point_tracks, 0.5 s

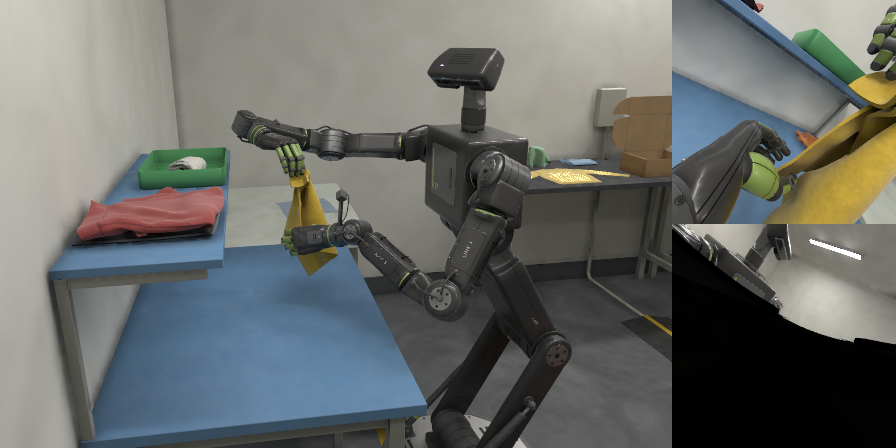R -111 -143 1636, 38 93 -1, 67 -28 -69, 3, tips 18 41 123, 21 60 125, 4 57 124, -13 54 122, -28 56 109. L -110 30 1662, -33 5 94, 93 -12 33, 26, tips 15 -28 124, 21 -68 125, 4 -69 125, -12 -67 122, -28 -70 109. Base. Camera 1574, -1 -95 -31
0: (279.0, 132.0, 1.637)
1: (292.7, 173.2, 1.644)
2: (297.7, 170.4, 1.628)
3: (0.018, 0.041, 0.123)
4: (0.021, 0.060, 0.125)
5: (0.004, 0.057, 0.124)
6: (-0.013, 0.054, 0.122)
7: (-0.028, 0.056, 0.109)
10: (308.4, 232.0, 1.549)
11: (303.9, 232.7, 1.669)
12: (288.5, 234.7, 1.654)
13: (0.015, -0.028, 0.124)
14: (0.021, -0.068, 0.125)
15: (0.004, -0.069, 0.125)
16: (-0.012, -0.067, 0.122)
17: (-0.028, -0.070, 0.109)
base: (0.000, 0.000, 0.000)

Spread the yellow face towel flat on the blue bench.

0: (279.1, 131.9, 1.637)
1: (293.1, 173.0, 1.643)
2: (297.5, 170.6, 1.629)
3: (0.016, 0.049, 0.120)
4: (0.021, 0.053, 0.123)
5: (0.004, 0.056, 0.124)
10: (309.6, 232.0, 1.550)
11: (302.7, 232.9, 1.668)
12: (291.9, 234.4, 1.657)
13: (0.015, -0.034, 0.124)
14: (0.021, -0.062, 0.125)
15: (0.004, -0.061, 0.125)
16: (-0.012, -0.060, 0.122)
17: (-0.028, -0.062, 0.109)
